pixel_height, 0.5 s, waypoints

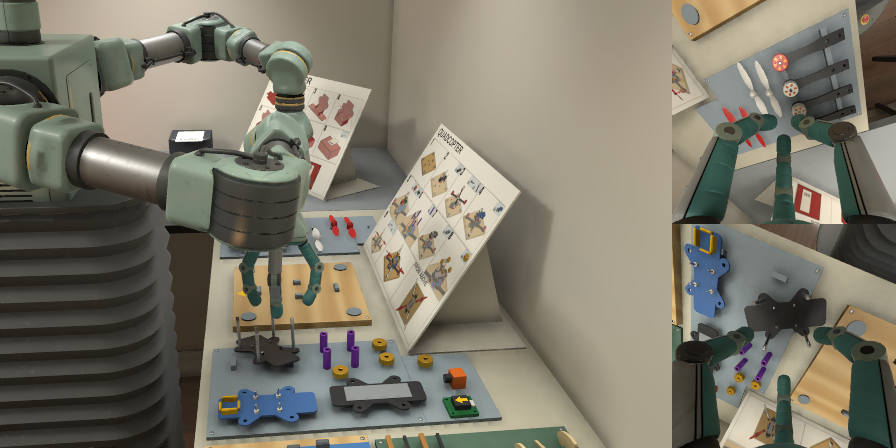R -77 494 928, 3 97 -23, 3 23 97, 76, tips 0 -47 147, 40 23 147, -39 23 146. L -88 445 1372, 0 100 -2, -97 -1 -25, 20, tips 0 18 147, 15 -9 147, -15 -9 147. Base. Camera 572, 1 37 93, 100 -2 0

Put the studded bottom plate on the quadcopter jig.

R277295089503501499487t500510500i492496500m508496500 L286197119492448502501t500500500i500500500m500500500 B500500500
